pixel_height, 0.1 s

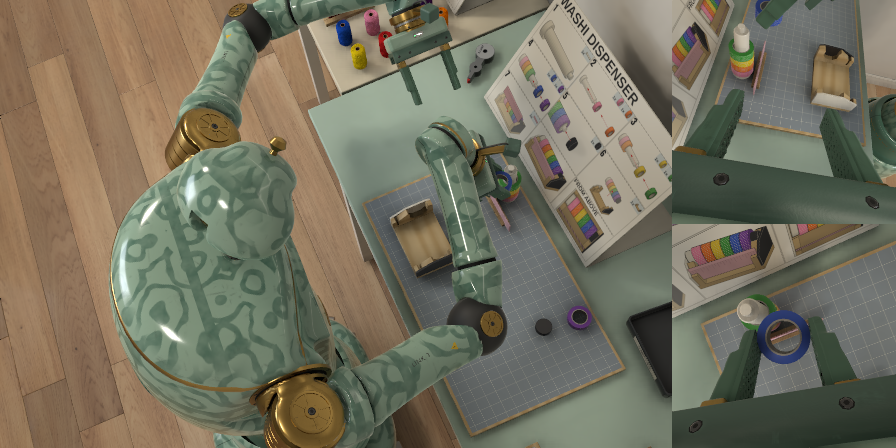R 116 1322 651, 46 88 10, 21 0 -98, 41. L 14 1271 818, 30 57 -77, -93 -1 -37, 66. Base. Camera 1469, -12 91 40, 99 13 0

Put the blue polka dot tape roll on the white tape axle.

R502174147500500500486 L435090199 B500500500
